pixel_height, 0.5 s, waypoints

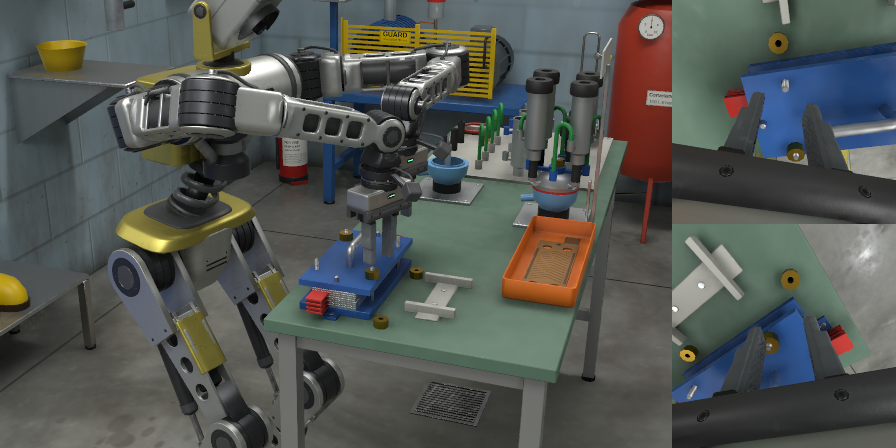R 69 598 1408, -1 100 0, -69 0 -72, 36. L 114 597 1597, -1 100 0, -68 0 -74, 36. Base. Camera 708, 0 36 93, 100 0 0

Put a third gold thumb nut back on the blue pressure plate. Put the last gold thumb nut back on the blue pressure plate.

R380265096500455500500 L417221097500457499500 B500500500
